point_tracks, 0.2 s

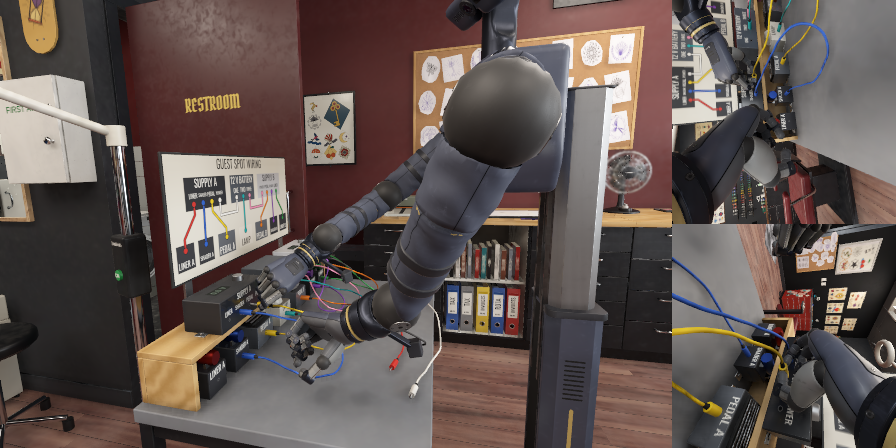R -168 189 821, -68 70 21, -23 7 -97, 3, tips 18 33 107, 18 57 109, 7 45 63, -10 43 57, -22 42 52. L -70 253 613, -68 73 -11, 37 20 -91, 8, tips 18 -30 107, 18 -64 108, 7 -43 74, -10 -40 66, -21 -39 59. Base. Camera 435, -3 -99 -16
0: (296.1, 270.5, 0.796)
1: (263.7, 304.4, 0.832)
2: (259.4, 307.4, 0.810)
3: (0.018, 0.033, 0.107)
4: (0.018, 0.057, 0.109)
5: (0.007, 0.045, 0.063)
6: (-0.010, 0.043, 0.057)
7: (-0.022, 0.042, 0.052)
10: (341.2, 317.8, 0.627)
11: (296.0, 376.0, 0.601)
12: (291.7, 366.5, 0.626)
13: (0.018, -0.030, 0.107)
14: (0.018, -0.064, 0.108)
15: (0.007, -0.043, 0.074)
16: (-0.010, -0.040, 0.066)
17: (-0.021, -0.039, 0.059)
base: (0.000, 0.000, 0.000)

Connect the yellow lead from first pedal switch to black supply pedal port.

0: (292.0, 270.1, 0.801)
1: (259.7, 304.0, 0.836)
2: (255.9, 306.6, 0.816)
3: (0.019, 0.046, 0.100)
4: (0.021, 0.044, 0.101)
6: (-0.010, 0.042, 0.057)
10: (341.1, 317.9, 0.627)
11: (295.9, 376.1, 0.600)
12: (291.6, 366.6, 0.626)
13: (0.017, -0.031, 0.107)
